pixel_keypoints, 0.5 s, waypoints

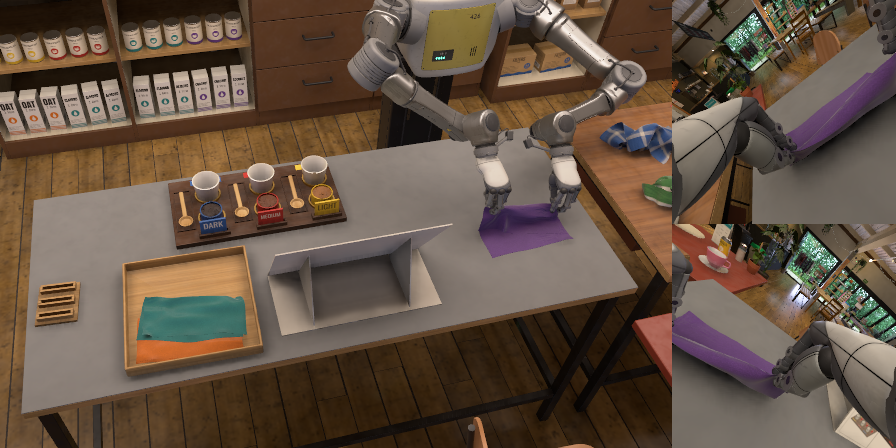R 436 -42 1840, 1 79 61, 26 59 -77, 0, tips 17 41 135, 25 53 135, 8 52 136, -11 46 60. L 627 -46 1909, 0 79 61, -20 -60 78, 0, tips 17 -39 135, 27 -51 135, 6 -51 135, -11 -46 61. Base. Camera 2231, 3 -67 -74

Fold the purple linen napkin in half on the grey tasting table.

R657421519649471520653479517t502517494i497492497m498492496r500500500 L720422516711471515714477515t502483494i496508496m500507496r500500501 B500500500
